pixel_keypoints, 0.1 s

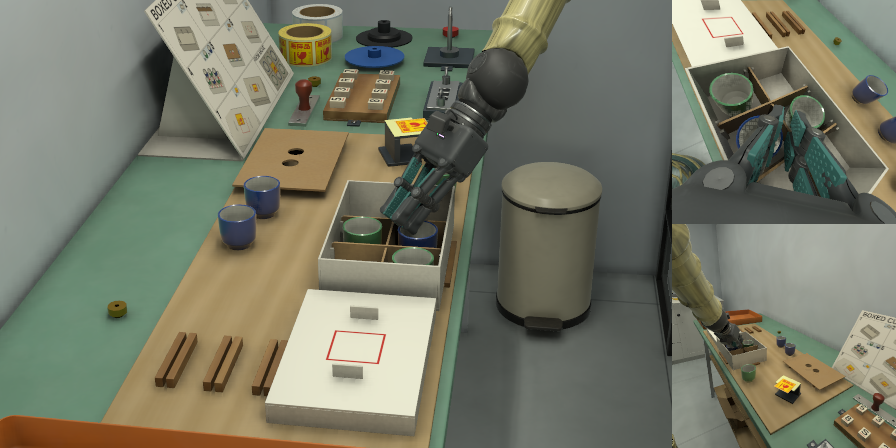R 95 -15 1572, -57 82 -1, -58 -39 72, 13. Base. Camera 1614, -3 -88 -47

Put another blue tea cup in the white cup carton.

R613364497571473498559462496 B500500500
